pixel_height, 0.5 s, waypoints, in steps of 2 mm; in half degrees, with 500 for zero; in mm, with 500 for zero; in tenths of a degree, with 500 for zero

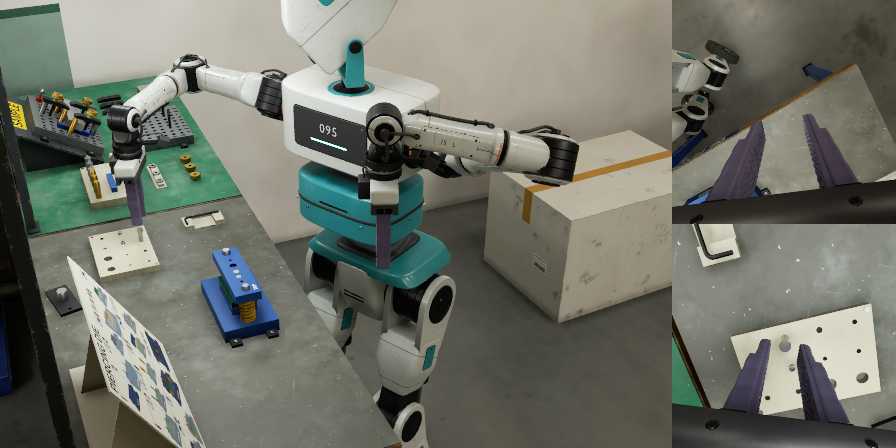R -505 1056 1854, 0 100 0, -1 0 -100, 31. L 70 858 1349, 0 100 0, -2 0 -100, 44. Base. Camera 1994, -1 51 86, 100 2 0

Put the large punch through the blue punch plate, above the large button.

R138224456500500500500 L382253568500500500500 B500500500
